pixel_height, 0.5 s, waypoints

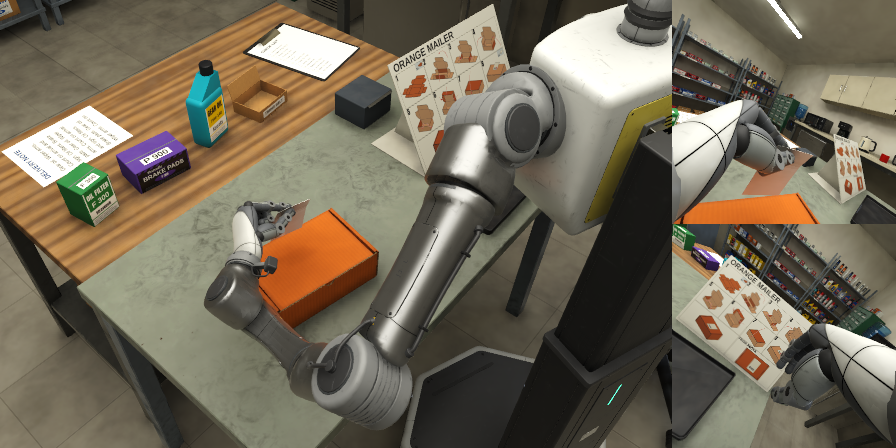R 578 841 1338, -16 98 13, -78 -21 59, 30, tips 15 28 134, 25 74 136, 6 74 135, -11 74 131. L -102 868 853, 65 31 69, 56 42 -71, 0, tips 17 -43 134, 18 -53 135, 7 -48 67, -11 -47 60. Base. Camera 1087, 0 73 69, 100 1 0

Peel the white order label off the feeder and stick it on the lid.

R574058246t500500500i500500500m500500500 L285210218501501500500t504471486i506529484m500500500r500501500 B500500500
